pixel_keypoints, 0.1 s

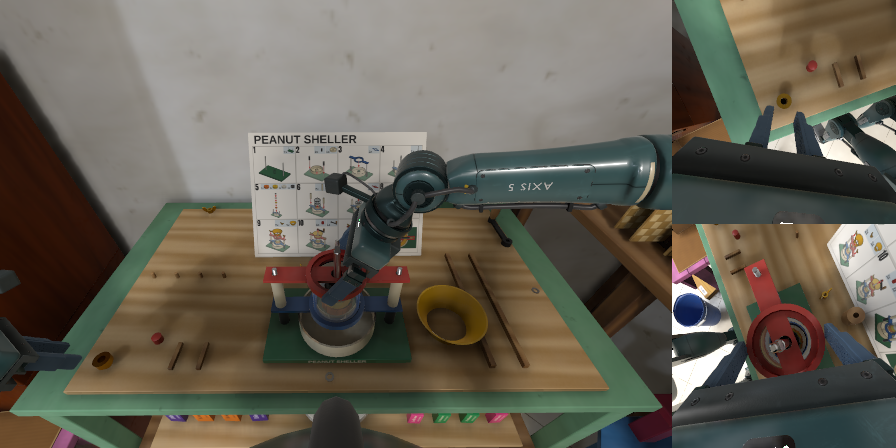R 2 75 483, -49 61 62, 17 -64 75, 107. L -433 209 460, 21 46 86, 86 34 -39, 29. Base. Head 0 40. Camera 550, 0 -77 -64

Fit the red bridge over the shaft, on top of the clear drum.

R541501500493615496506526504 B500500500 E500500
